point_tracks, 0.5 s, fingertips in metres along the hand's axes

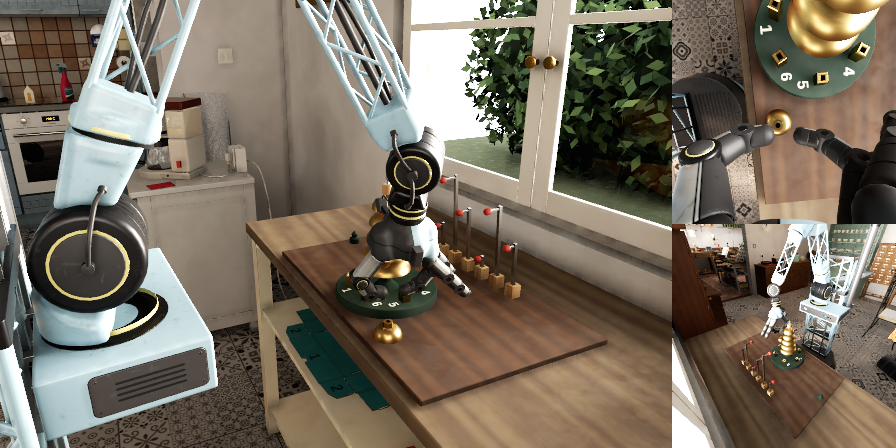R 103 127 933, -6 80 59, 96 -12 26, 22, tips 0 -24 158, 30 125 157, 0 22 160, -30 125 157. Base. Camera 529, -2 -94 -33
0: (400.8, 241.4, 0.861)
1: (380.9, 295.3, 0.927)
2: (402.6, 291.7, 0.938)
3 thumb: (0.000, -0.024, 0.158)
4 index: (0.030, 0.125, 0.157)
5 middle: (0.000, 0.022, 0.160)
6 ring: (-0.030, 0.125, 0.157)
base: (0.000, 0.000, 0.000)

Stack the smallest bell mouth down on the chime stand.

0: (399.6, 253.2, 0.860)
1: (380.3, 308.3, 0.922)
2: (402.0, 304.5, 0.933)
3 thumb: (0.000, -0.023, 0.157)
6 ring: (-0.030, 0.125, 0.156)
